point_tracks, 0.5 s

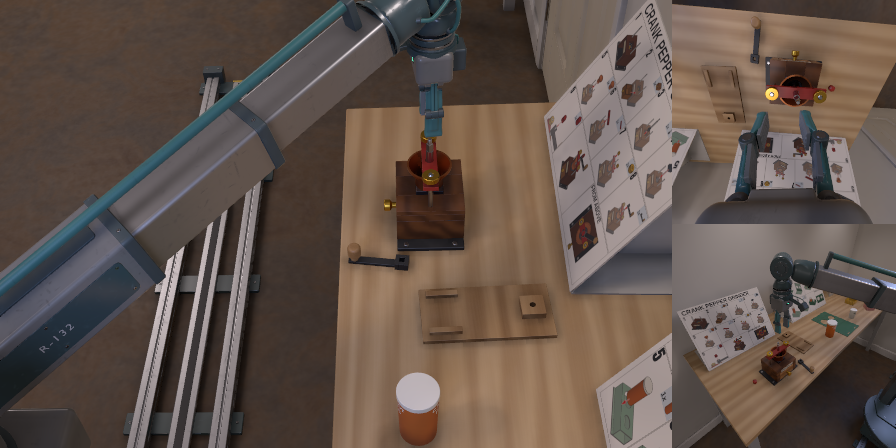R 141 -160 1309, 7 68 73, -8 -72 69, 40. Camera 1096, -7 -68 -73
0: (430.3, 49.1, 1.222)
1: (432.8, 128.6, 1.289)
2: (426.7, 102.9, 1.330)

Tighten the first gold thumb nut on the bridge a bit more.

0: (430.1, 108.4, 1.268)
1: (436.9, 181.2, 1.336)
2: (422.3, 156.4, 1.376)
